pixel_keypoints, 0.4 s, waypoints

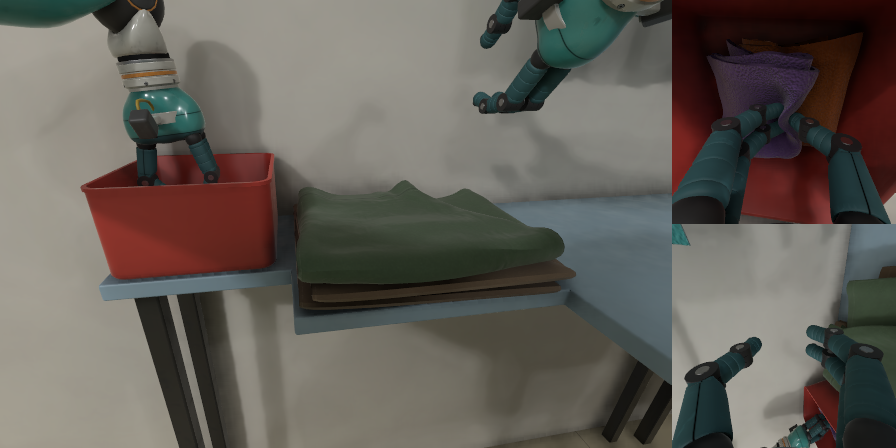R 179 -179 357, -12 -5 99, 5 100 5, 49, tips 0 -34 146, 12 33 147, -12 33 147. L -200 -28 433, 9 89 45, -98 15 -10, 3, tips 0 13 145, 12 -8 145, -12 -5 147. Base. Head -8 23. Camera 979, 0 -92 -39

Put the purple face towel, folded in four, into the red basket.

R750161501654222501655309500t500501500i500500500m500500500 L328334501338473497375464504t500511501i500482502m500479499 B500500500
